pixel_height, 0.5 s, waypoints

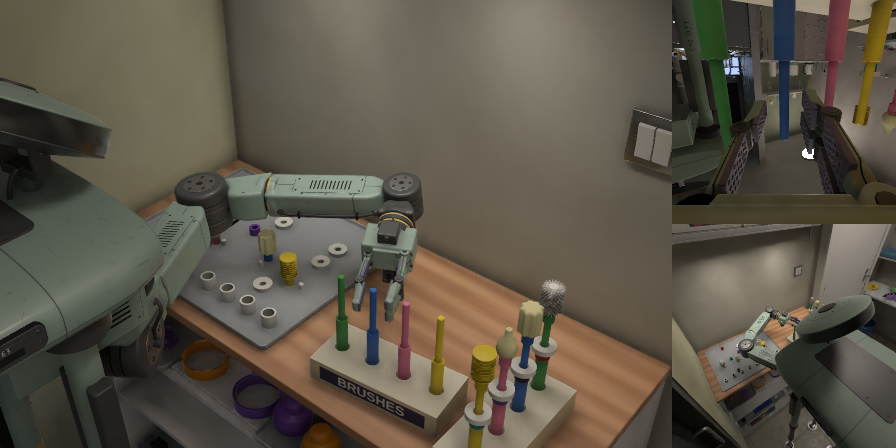R 44 837 1003, -24 14 -96, 97 -1 -24, 38. Base. Camera 993, -1 57 82, 100 2 0

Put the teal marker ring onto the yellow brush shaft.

R374271159518460500500 B500500500
